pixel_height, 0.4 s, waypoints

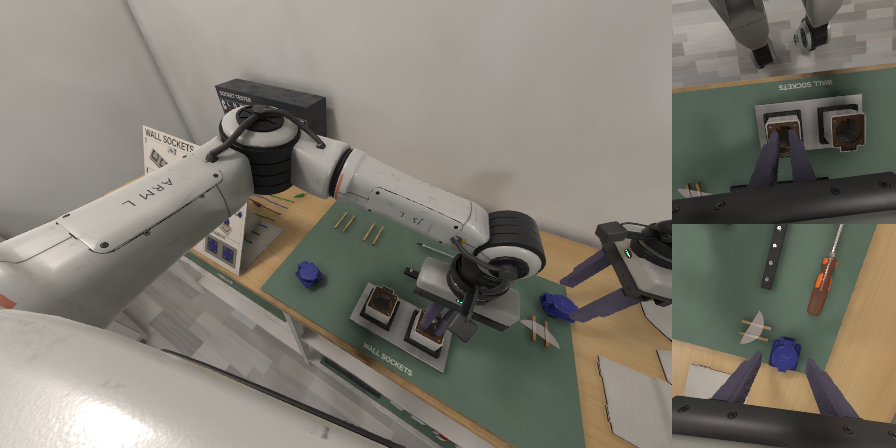R 511 460 208, 0 100 0, 39 0 92, 72. L 192 460 154, 1 100 0, -88 0 47, 16. Base. Camera 546, 0 74 68, 100 0 0

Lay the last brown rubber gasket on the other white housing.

R574297086 L432324086500500500492 B500500500
